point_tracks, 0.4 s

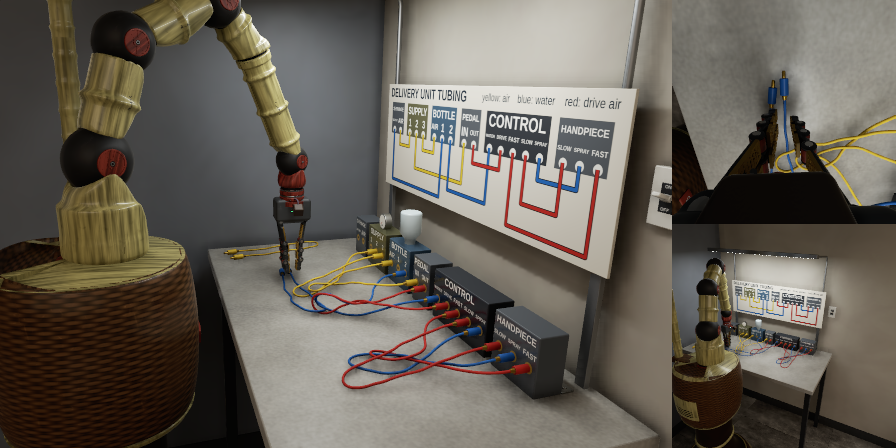R -118 104 1427, -2 97 26, 95 -6 31, 20. Base. Camera 516, 2 -97 -26
0: (291.0, 218.7, 1.396)
1: (283.7, 262.5, 1.421)
2: (298.2, 261.3, 1.433)
base: (0.000, 0.000, 0.000)

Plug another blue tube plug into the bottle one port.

0: (289.0, 223.7, 1.418)
1: (282.1, 266.9, 1.442)
2: (296.4, 265.5, 1.454)
